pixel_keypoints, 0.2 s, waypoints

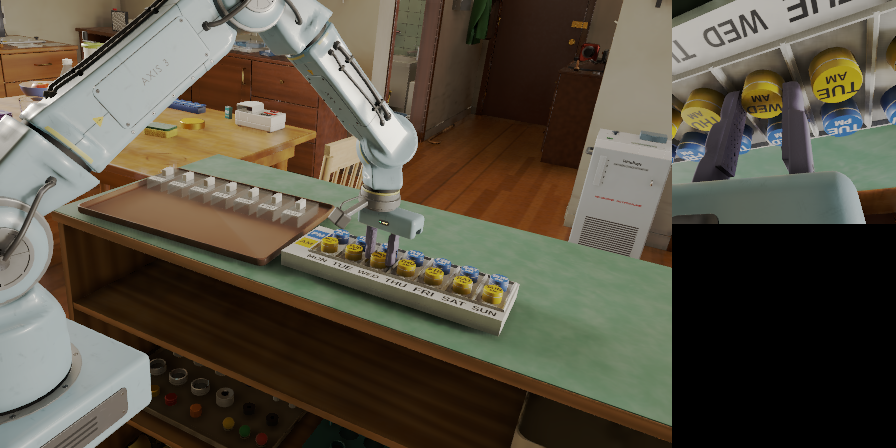R 64 48 968, -8 91 40, -83 -29 49, 29. Base. Camera 469, 8 -92 -39

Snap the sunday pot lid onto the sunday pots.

R544443500547545502525534497
